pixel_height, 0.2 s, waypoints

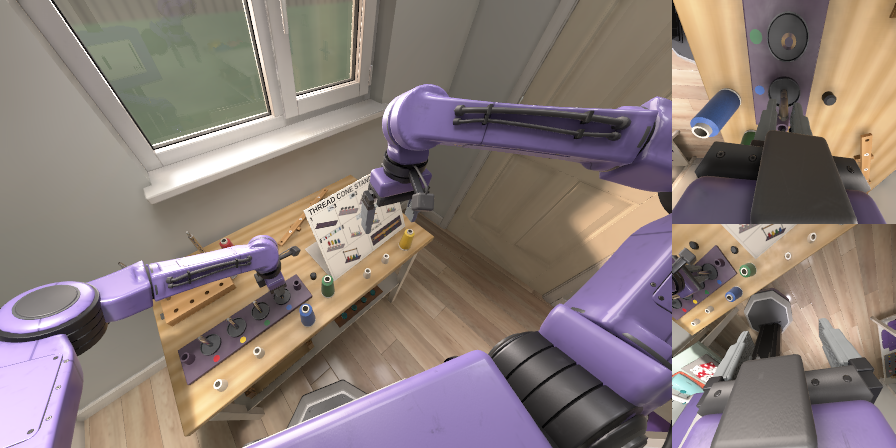R 112 352 317, 0 100 0, 95 0 31, 94. L -188 690 320, 0 100 0, -51 0 86, 22. Base. Camera 781, 0 76 65, 100 0 0

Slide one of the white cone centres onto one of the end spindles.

R388219429 L275283128500493500500 B500500500
